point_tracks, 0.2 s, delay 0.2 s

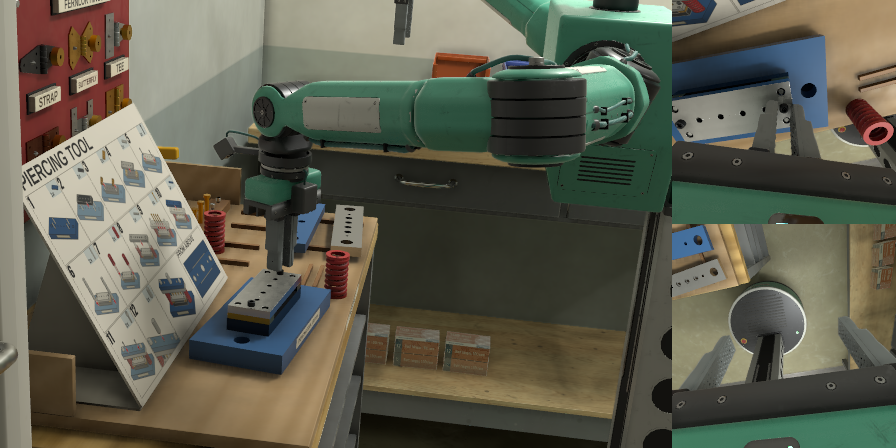R 125 -356 1853, -7 95 30, 16 -29 94, 110. L -76 48 1345, -6 95 31, 57 -22 79, 14. Base. Camera 566, 6 -95 -31
0: (406.9, -32.2, 1.817)
1: (398.0, 37.3, 1.792)
2: (404.4, 29.8, 1.915)
10: (283.3, 173.5, 1.307)
11: (286.9, 255.1, 1.358)
12: (271.5, 261.5, 1.331)
base: (0.000, 0.000, 0.000)

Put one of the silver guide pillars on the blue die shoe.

0: (407.2, -32.3, 1.817)
1: (398.2, 37.3, 1.792)
2: (404.6, 29.7, 1.914)
10: (269.5, 146.7, 1.340)
11: (268.2, 225.9, 1.395)
12: (254.3, 231.9, 1.367)
